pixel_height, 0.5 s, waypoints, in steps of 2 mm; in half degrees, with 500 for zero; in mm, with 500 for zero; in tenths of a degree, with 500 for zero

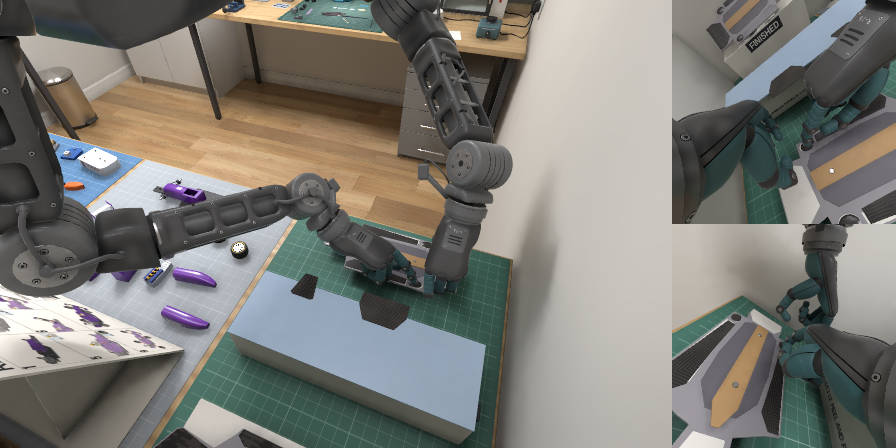R 73 591 395, 20 97 -11, 86 -23 -45, 0, tips 33 78 95, 29 110 121, 6 40 64, -10 38 58. L 166 559 369, 5 99 10, 38 -11 92, 17, tips 17 -25 107, 17 -69 108, 7 -44 74, -10 -40 66. Base. Camera 1470, -2 74 67, 100 2 0

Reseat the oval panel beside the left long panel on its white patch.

R380278438t500500500i500500500m500500500r500500500 Lt500500501i500500500m500500500r500500500 B500500500
